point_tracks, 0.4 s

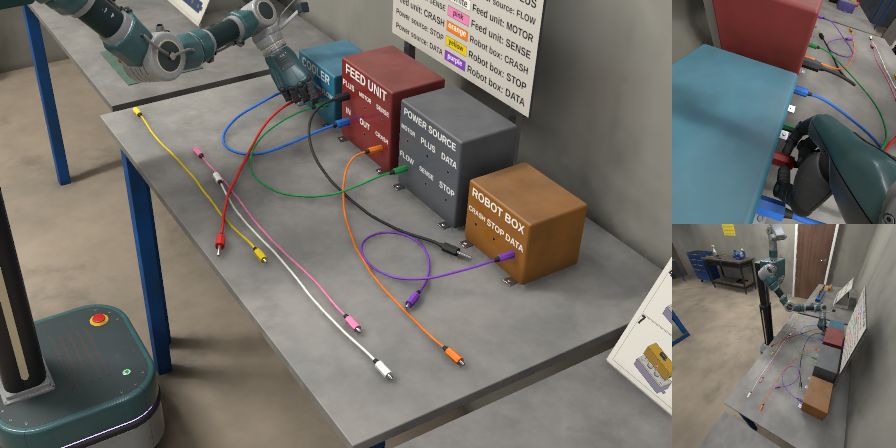R -61 -286 2090, 31 62 72, 43 59 -68, 5, tips 15 33 106, 19 62 109, 6 45 63, -10 43 56, -22 42 51. Base. Camera 989, 0 -82 -57
0: (290.8, 59.9, 2.003)
1: (306.4, 96.2, 2.098)
2: (310.8, 101.6, 2.081)
3: (0.015, 0.033, 0.106)
4: (0.019, 0.062, 0.109)
5: (0.006, 0.045, 0.063)
6: (-0.010, 0.043, 0.056)
7: (-0.022, 0.042, 0.051)
base: (0.000, 0.000, 0.000)

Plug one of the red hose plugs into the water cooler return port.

0: (283.3, 52.6, 1.965)
1: (299.6, 89.6, 2.061)
2: (304.7, 96.7, 2.039)
3: (0.016, 0.027, 0.106)
4: (0.017, 0.069, 0.108)
5: (0.006, 0.044, 0.067)
6: (-0.010, 0.042, 0.060)
7: (-0.021, 0.040, 0.053)
